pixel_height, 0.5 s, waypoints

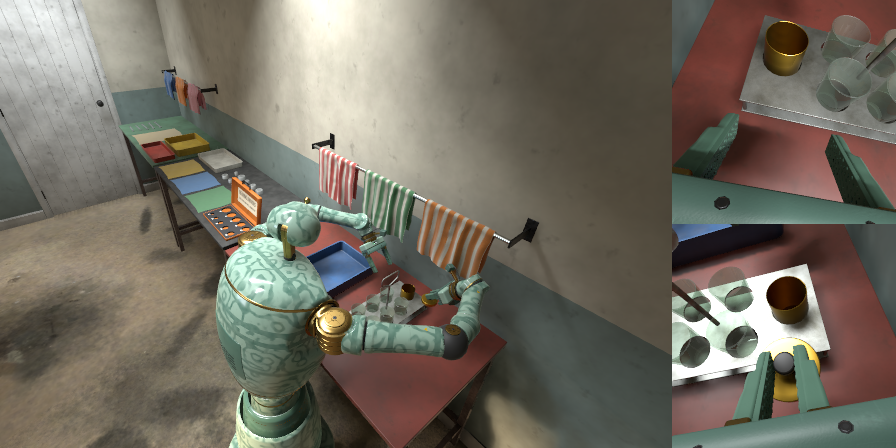R 386 941 948, -45 71 54, 78 1 63, 19. L 222 968 1147, 43 72 -55, -78 -1 -63, 80. Base. Camera 1084, 1 55 84, 100 -2 0

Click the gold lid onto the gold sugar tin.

R419286136500500500494 L381265116 B500500500
